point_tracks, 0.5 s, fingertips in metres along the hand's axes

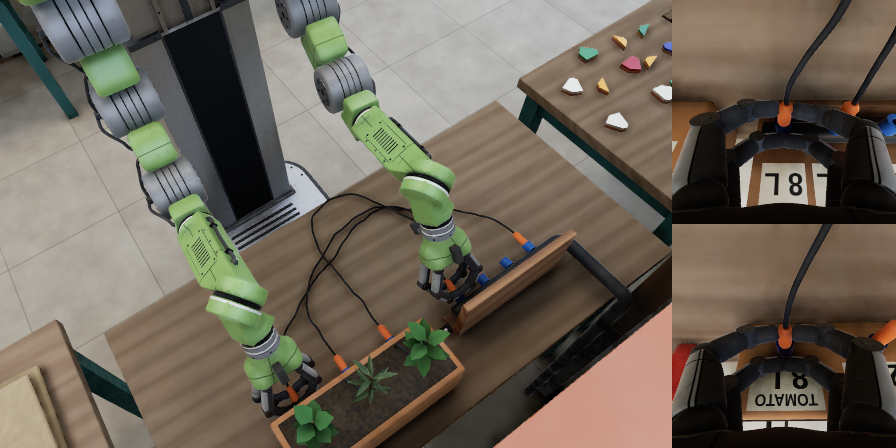R -69 313 928, 32 79 53, 83 -50 25, 8, tips 19 -10 129, 18 14 129, -18 5 129, -18 -5 130. L 230 131 1021, 30 79 54, 84 -48 23, 8, tips 17 13 130, 18 -11 130, -18 -5 129, -18 5 129. Base. Camera 1703, -5 -51 -86
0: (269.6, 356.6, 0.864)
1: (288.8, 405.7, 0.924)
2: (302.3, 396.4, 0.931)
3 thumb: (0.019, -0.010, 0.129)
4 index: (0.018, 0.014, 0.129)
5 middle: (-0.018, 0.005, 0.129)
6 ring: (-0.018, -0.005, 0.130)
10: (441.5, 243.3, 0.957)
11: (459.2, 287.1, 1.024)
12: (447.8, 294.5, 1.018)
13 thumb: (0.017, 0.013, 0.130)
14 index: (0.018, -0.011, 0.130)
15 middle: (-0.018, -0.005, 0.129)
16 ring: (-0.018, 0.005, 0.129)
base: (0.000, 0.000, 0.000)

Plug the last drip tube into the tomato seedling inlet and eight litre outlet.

0: (269.4, 357.0, 0.864)
1: (291.1, 405.5, 0.924)
2: (300.8, 398.8, 0.929)
3 thumb: (0.018, 0.008, 0.116)
4 index: (0.018, -0.015, 0.108)
5 middle: (-0.018, -0.022, 0.105)
6 ring: (-0.018, 0.022, 0.106)
10: (441.8, 243.7, 0.955)
11: (458.9, 289.4, 1.019)
12: (450.7, 294.7, 1.014)
13 thumb: (0.018, -0.007, 0.116)
14 index: (0.018, 0.019, 0.106)
15 middle: (-0.018, 0.022, 0.106)
16 ring: (-0.018, -0.021, 0.106)
base: (0.001, 0.000, 0.000)
